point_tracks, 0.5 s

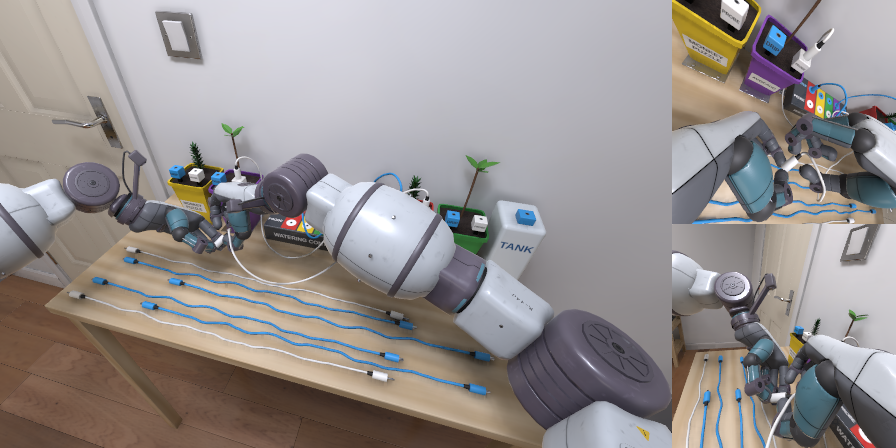R -239 24 661, -43 73 53, -57 -67 47, 14, tips 24 34 133, 26 82 135, 8 55 94. L -248 57 661, 79 60 -13, -12 -6 -99, 0, tips 22 -42 132, 27 -67 135, 9 -56 78. Base. Camera 578, 2 -76 -65
0: (236.8, 189.7, 0.597)
1: (225.2, 240.1, 0.653)
2: (218.8, 229.2, 0.669)
3: (0.024, 0.034, 0.133)
4: (0.026, 0.082, 0.135)
5: (0.008, 0.055, 0.094)
10: (176.6, 216.3, 0.677)
11: (215.3, 250.0, 0.651)
12: (219.9, 249.8, 0.671)
13: (0.022, -0.042, 0.132)
14: (0.027, -0.067, 0.135)
15: (0.009, -0.056, 0.078)
base: (0.000, 0.000, 0.000)

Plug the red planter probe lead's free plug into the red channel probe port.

0: (243.0, 189.8, 0.610)
1: (226.0, 241.0, 0.653)
2: (219.4, 230.4, 0.669)
4: (0.025, 0.082, 0.135)
5: (0.008, 0.054, 0.094)
13: (0.025, -0.049, 0.130)
14: (0.029, -0.061, 0.132)
